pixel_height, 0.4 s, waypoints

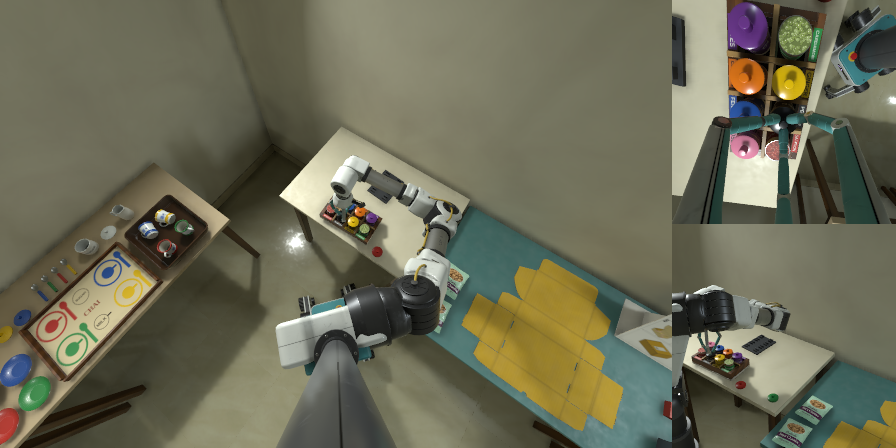R 25 1055 453, 0 100 0, -82 0 -57, 12, tips 0 -13 198, 10 5 198, -12 6 198. Base. Camera 1143, 0 93 36, 100 0 0

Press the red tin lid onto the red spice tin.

R346215119500498500521t500490502i510506502m492505502 B500500500
